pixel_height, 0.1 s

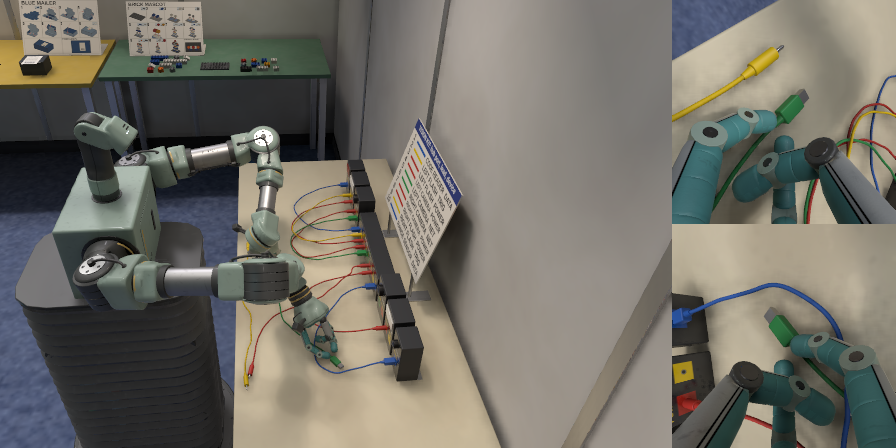R 31 1105 918, 51 73 -45, -55 68 48, 23, tips 0 28 103, 13 7 146, -14 8 146. L -184 1100 1323, -8 73 68, -9 -68 72, 24, tips 0 -28 102, 14 -8 146, -14 -8 146. Base. Camera 1127, 2 60 80, 100 -4 0

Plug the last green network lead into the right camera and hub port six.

R333348020500495500501t500500499i501501500m500500499 L263246024500500500501t500500500i499500500m499500500 B500500500
